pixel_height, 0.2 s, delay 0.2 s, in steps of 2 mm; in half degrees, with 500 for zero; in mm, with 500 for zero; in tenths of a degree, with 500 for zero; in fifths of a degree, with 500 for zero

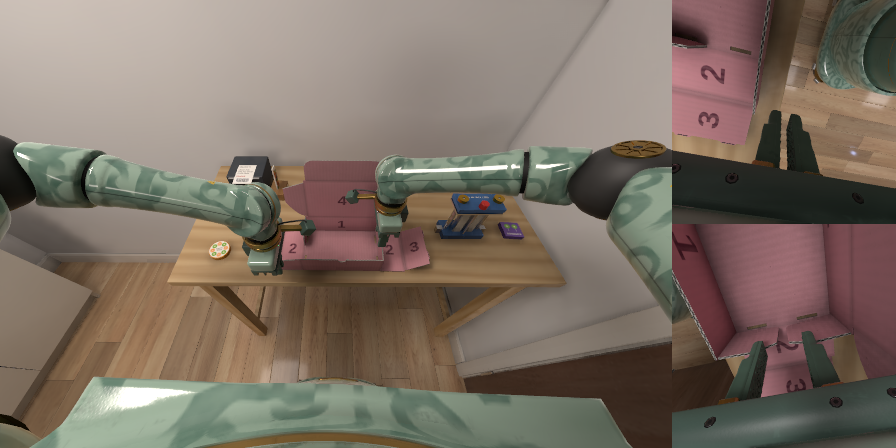R 121 517 351, 1 100 1, 0 -1 100, 38. L -135 496 248, 1 100 0, -2 0 -100, 8. Base. Head 2 53. Camera 1410, 0 80 60, 100 0 0

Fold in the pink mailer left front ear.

R380236443499500500501 L280273436499500500501 B500500500
